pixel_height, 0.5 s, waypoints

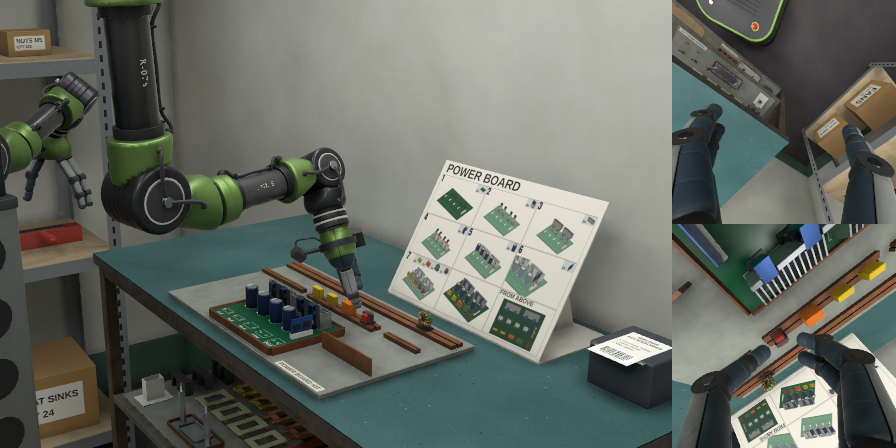R 33 569 1513, 25 90 34, -14 -32 94, 29, tips 0 -23 145, 12 22 146, -12 22 146. L -602 479 1853, 0 100 0, -94 0 35, 126, tips 0 75 145, 12 -74 147, -12 -74 147. Base. Camera 654, 0 28 96, 100 0 0

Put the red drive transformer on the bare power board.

R367298067454444518500t500500500i500500500m500500500 L055197175 B500500500
